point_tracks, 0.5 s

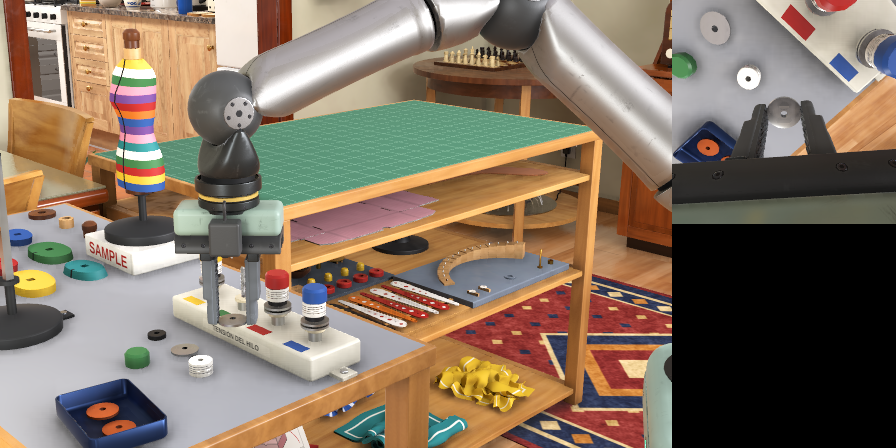R -113 96 1021, 0 96 28, 100 1 -2, 31. Base. Camera 465, 0 -96 -29
0: (228.1, 204.4, 0.987)
1: (208.6, 310.3, 1.021)
2: (255.0, 310.7, 1.020)
base: (0.000, 0.000, 0.000)

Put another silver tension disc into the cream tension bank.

0: (234.9, 143.0, 1.080)
1: (230.0, 242.0, 1.114)
2: (246.9, 242.0, 1.114)
